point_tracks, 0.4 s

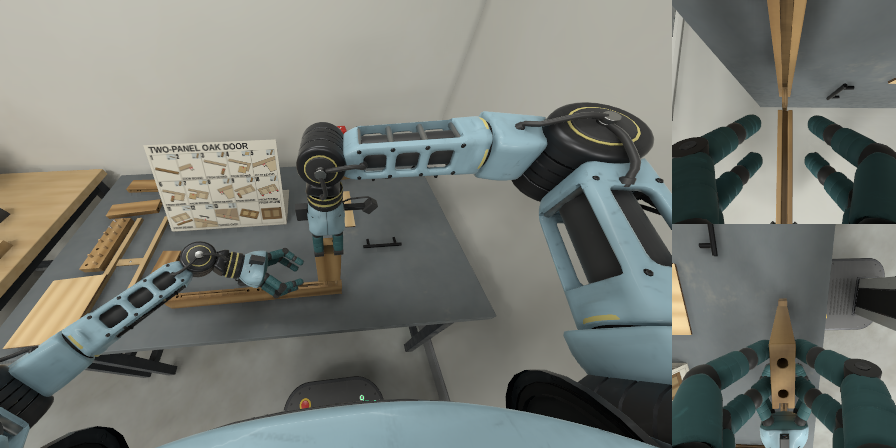R -17 43 483, 1 63 78, 9 77 -63, 12, tips 19 -15 130, 19 13 131, -19 13 131, -19 -15 131. L -104 131 579, 87 24 43, -9 -78 62, 37, tips 18 27 131, 19 -27 131, -19 -27 131, -19 27 131. Base. Camera 668, 0 -63 -78
0: (324.6, 204.4, 0.390)
1: (326.5, 237.1, 0.493)
2: (327.5, 249.4, 0.473)
3: (0.019, -0.015, 0.130)
4: (0.019, 0.013, 0.131)
5: (-0.019, 0.013, 0.131)
6: (-0.019, -0.015, 0.131)
10: (246.4, 266.2, 0.528)
11: (294.9, 263.7, 0.597)
12: (294.4, 284.1, 0.561)
13: (0.018, 0.027, 0.131)
14: (0.019, -0.027, 0.131)
15: (-0.019, -0.027, 0.131)
16: (-0.019, 0.027, 0.131)
base: (0.000, 0.000, 0.000)

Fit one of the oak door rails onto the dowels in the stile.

0: (327.7, 204.3, 0.391)
1: (329.2, 239.3, 0.490)
2: (329.9, 246.9, 0.478)
3: (0.019, 0.011, 0.116)
4: (0.019, -0.026, 0.103)
5: (-0.019, -0.025, 0.103)
6: (-0.019, 0.025, 0.103)
10: (246.4, 266.2, 0.528)
11: (295.0, 263.6, 0.597)
12: (294.4, 284.2, 0.561)
15: (-0.019, -0.027, 0.132)
